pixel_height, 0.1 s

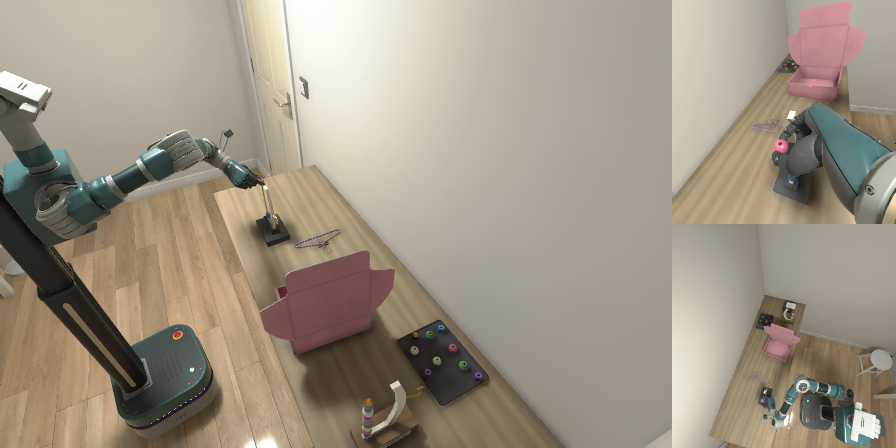R -323 764 1169, 63 70 33, 47 -1 -88, 9, tips 16 30 124, 16 63 125, 7 45 63, -10 43 56, -22 42 51. Base. Camera 1000, -2 65 76, 100 4 0

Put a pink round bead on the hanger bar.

R260181232500500500491t501512497i501488497m500500500r500500500l501499500 B500500500
